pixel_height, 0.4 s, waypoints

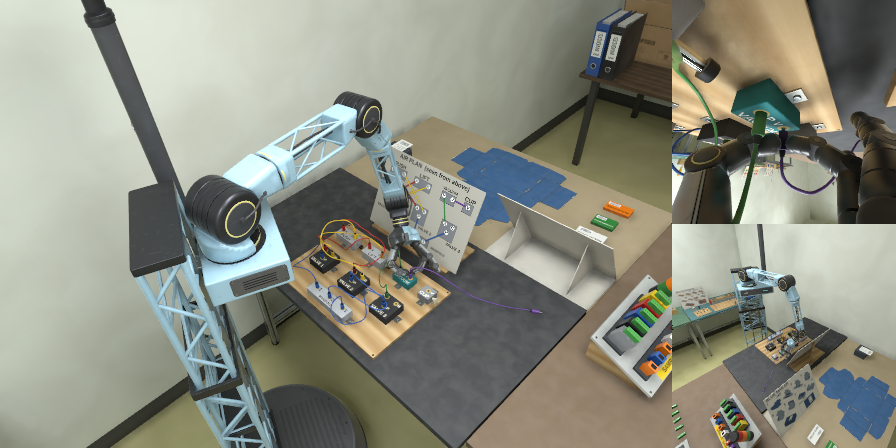R 122 1333 1218, 10 73 -68, 99 1 16, 5, tips 0 -16 158, 30 95 176, 0 12 160, -30 94 177. Camera 1393, -7 66 75, 99 11 0

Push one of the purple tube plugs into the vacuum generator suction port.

R410274057500500500495t500514492i500500500m500479487
